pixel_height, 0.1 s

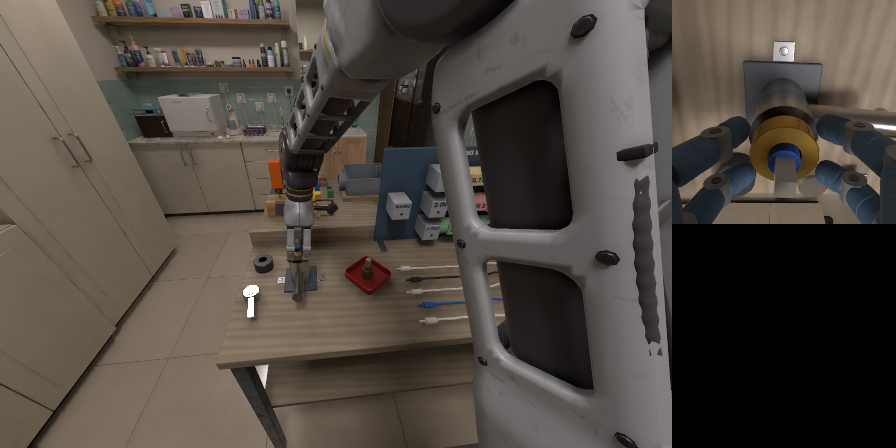R -99 379 445, -11 99 -4, 17 -2 -99, 45, tips 19 -30 146, 18 31 147, -18 31 146, -18 -30 147. Camera 493, 0 56 83, 100 0 0

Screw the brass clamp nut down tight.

R297248114500501500485t500509500i500490500m500491500r500510500
